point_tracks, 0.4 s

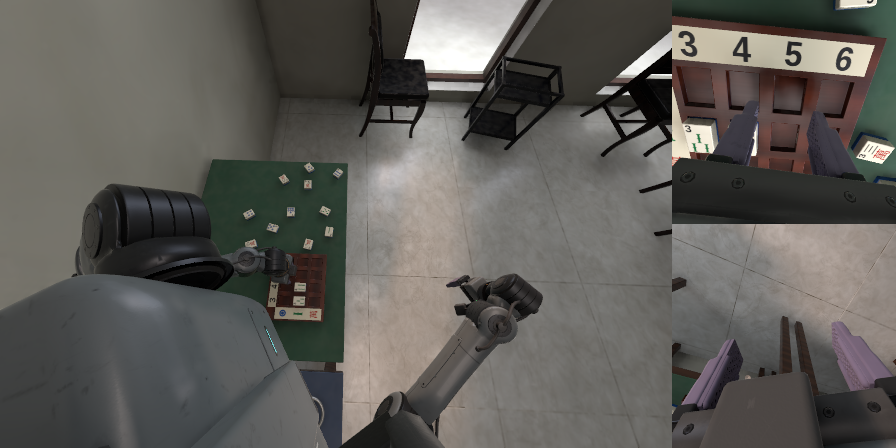R 384 226 674, 0 36 93, 51 80 -31, 94. L -182 189 855, 0 36 93, 13 -92 36, 51. Base. Head 59 69. Camera 929, 0 -36 -93
0: (487.8, 295.9, 0.562)
1: (449.7, 281.5, 0.692)
2: (475.8, 315.8, 0.657)
10: (279.9, 266.9, 0.743)
11: (289.1, 263.4, 0.867)
12: (285.2, 282.1, 0.842)
base: (0.000, 0.000, 0.000)
head: (1.035, 1.200)

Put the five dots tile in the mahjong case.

0: (487.9, 295.7, 0.563)
1: (449.8, 281.4, 0.692)
2: (475.9, 315.7, 0.657)
10: (269.8, 240.4, 0.776)
11: (280.8, 240.7, 0.901)
12: (275.5, 257.8, 0.876)
